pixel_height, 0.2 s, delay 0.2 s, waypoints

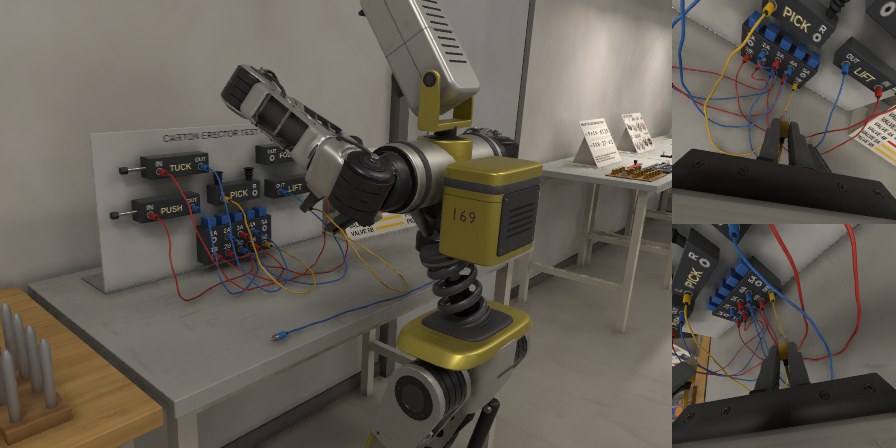R 2 401 1406, -75 62 24, 61 50 61, 13. L -63 323 1331, -48 71 52, 55 -23 81, 12. Base. Camera 526, 1 27 96, 100 -2 0

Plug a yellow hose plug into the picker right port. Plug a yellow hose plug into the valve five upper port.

R300226124501507498487 L286198204504513501488 B501500500
